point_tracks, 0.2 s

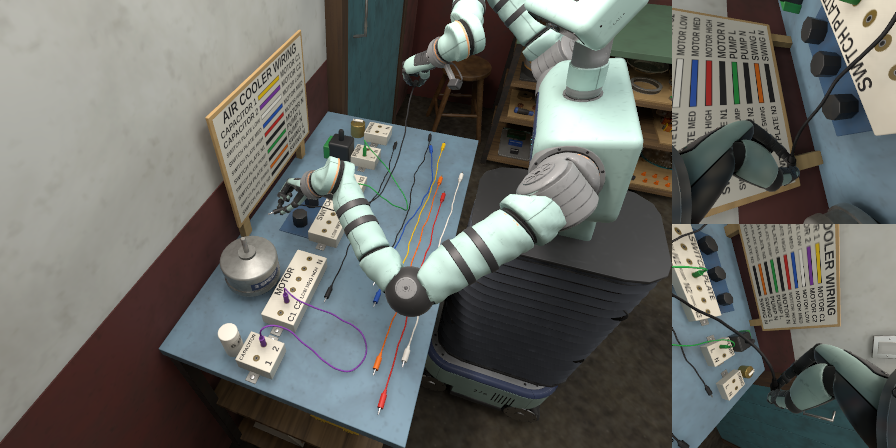R 202 -361 1027, 17 18 97, -96 -18 20, 1, tips 13 30 105, 13 49 106, 6 37 55. L -134 -38 994, -59 71 38, 42 68 -61, 1, tips 13 -31 104, 14 -51 105, 6 -37 54. Base. Camera 1581, -2 -68 -74
0: (415.2, 54.0, 0.911)
1: (418.3, 81.9, 1.025)
2: (410.0, 81.0, 1.030)
3: (0.013, 0.030, 0.105)
4: (0.013, 0.049, 0.106)
5: (0.006, 0.037, 0.055)
10: (308.2, 170.7, 0.948)
11: (282.2, 210.4, 0.988)
12: (279.4, 204.9, 1.000)
13: (0.013, -0.031, 0.104)
14: (0.014, -0.051, 0.105)
15: (0.006, -0.037, 0.054)
base: (0.000, 0.000, 0.000)

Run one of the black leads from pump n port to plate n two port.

0: (412.0, 51.3, 0.926)
1: (415.4, 79.8, 1.040)
2: (407.7, 79.0, 1.044)
3: (0.013, 0.039, 0.102)
4: (0.015, 0.041, 0.104)
10: (311.8, 155.7, 0.916)
11: (288.0, 199.7, 0.954)
12: (284.2, 194.6, 0.966)
13: (0.014, -0.040, 0.101)
14: (0.015, -0.042, 0.102)
15: (0.006, -0.037, 0.053)
